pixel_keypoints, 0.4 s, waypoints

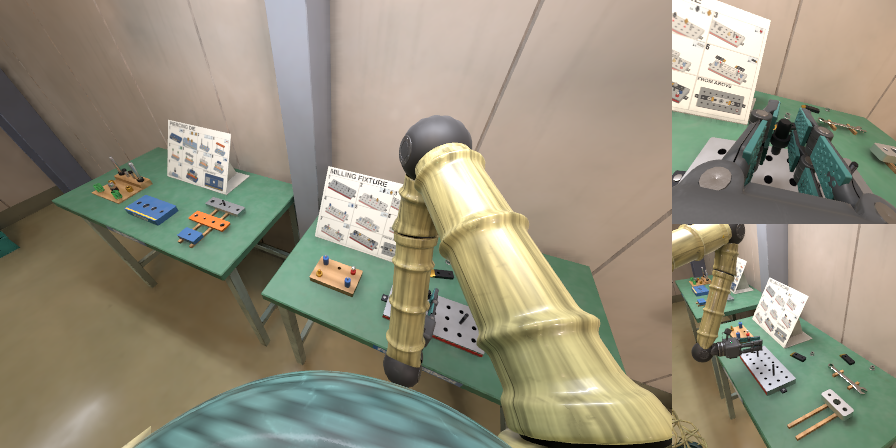R 271 211 739, 50 -52 69, 86 36 -36, 22. Base. Camera 1644, 0 -71 -70

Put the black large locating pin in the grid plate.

R578663539585611531595618536 B500500500
